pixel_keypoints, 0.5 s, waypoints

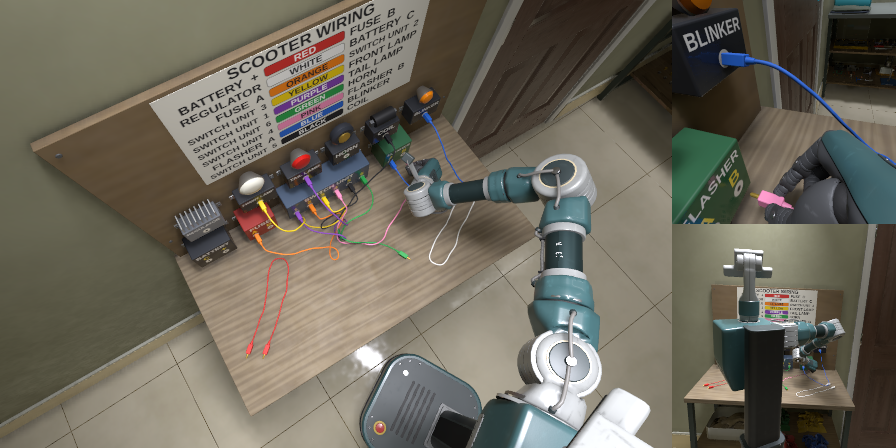R 228 -171 1198, -34 -23 91, 85 -50 19, 1, tips 17 34 124, 16 56 126, 7 45 62, -10 43 56, -22 42 51. Base. Camera 1127, 0 -34 -94

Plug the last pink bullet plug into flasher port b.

R597415504572411504576408503t501512496i503487495m500499501r500500500l500500500 B500501500
